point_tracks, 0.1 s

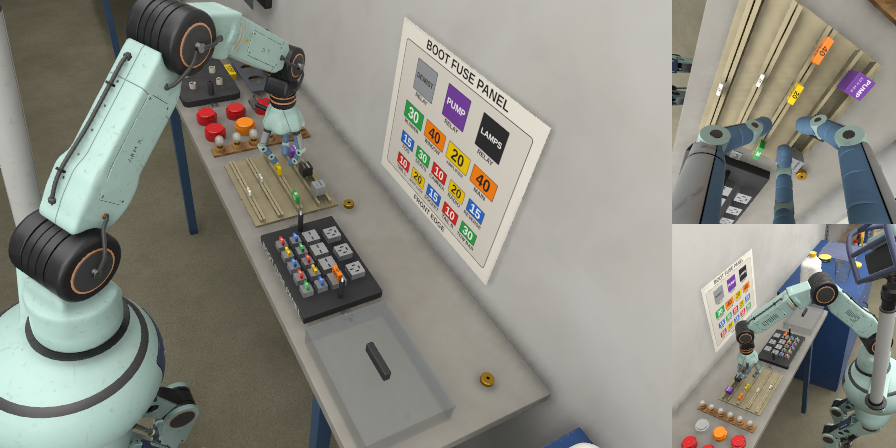R -128 -165 1291, -6 72 69, 90 -26 35, 31, tips 0 -23 146, 20 12 146, -20 12 146. Base. Camera 1753, 7 -72 -69
0: (282.2, 113.3, 1.209)
1: (272.8, 157.9, 1.282)
2: (292.2, 153.5, 1.300)
3: (0.000, -0.023, 0.146)
4: (0.020, 0.012, 0.146)
5: (-0.020, 0.012, 0.146)
base: (0.000, 0.000, 0.000)

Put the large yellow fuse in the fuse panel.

0: (278.1, 113.4, 1.238)
1: (269.2, 156.8, 1.313)
2: (288.1, 152.4, 1.331)
3: (0.000, -0.023, 0.147)
